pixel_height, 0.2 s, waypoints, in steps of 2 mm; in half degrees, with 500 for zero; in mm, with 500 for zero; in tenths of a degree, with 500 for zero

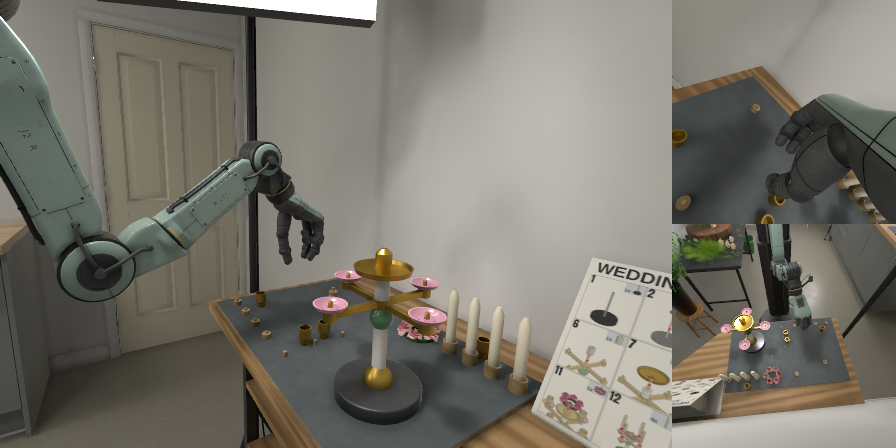R -87 227 832, 0 100 0, 67 0 74, 42, tips 20 26 149, 31 87 150, 8 87 150, -13 48 80. Base. Camera 1277, 0 18 98, 100 -3 0

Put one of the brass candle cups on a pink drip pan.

R277264501500500501501t500500500i500500500m500500500r500500500 B500500501
